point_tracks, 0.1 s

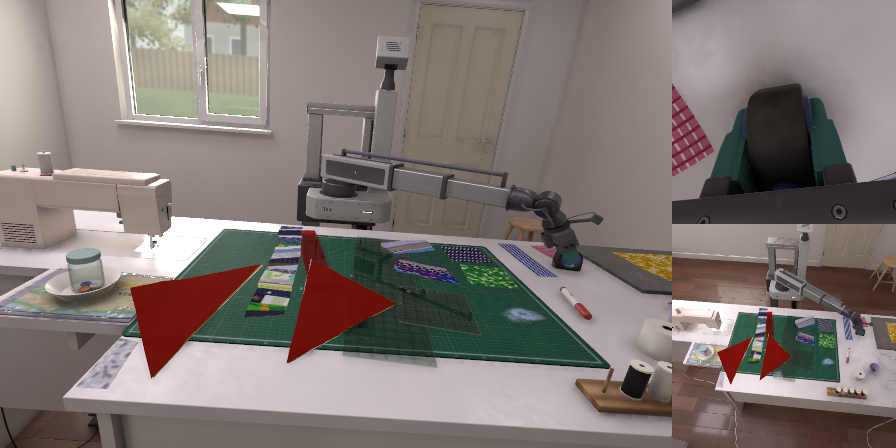R 712 101 1068, 47 87 17, -20 29 -94, 32. Base. Camera 1187, 7 -95 -31
0: (554.2, 222.1, 1.048)
1: (565.0, 253.1, 1.092)
2: (572.3, 259.5, 1.043)
base: (0.000, 0.000, 0.000)

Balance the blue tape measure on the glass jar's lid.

0: (555.2, 218.6, 1.044)
1: (568.2, 251.7, 1.074)
2: (571.0, 254.1, 1.055)
